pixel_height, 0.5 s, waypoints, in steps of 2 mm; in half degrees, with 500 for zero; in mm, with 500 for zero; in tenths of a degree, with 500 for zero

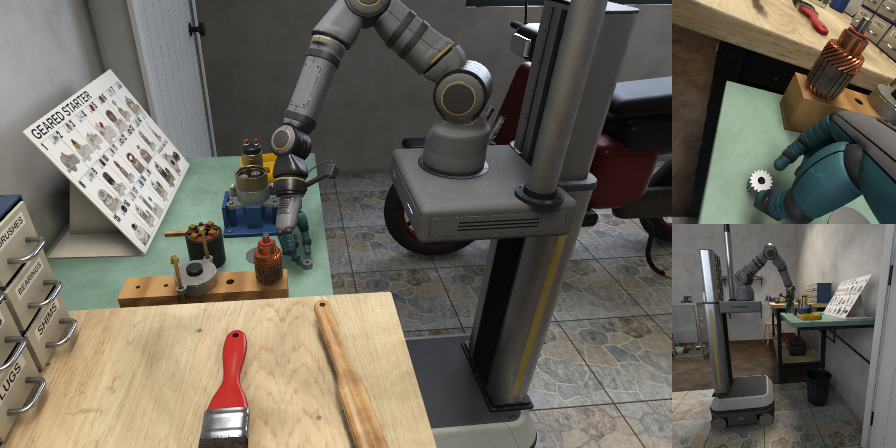R -63 531 741, 31 94 -14, -42 0 -91, 13, tips 13 21 105, 13 57 106, 6 36 63. Base. Camera 1379, 0 53 85, 100 0 0

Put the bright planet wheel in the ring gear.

R304260417500500500499t500501500i499500500m500500500 B500500500
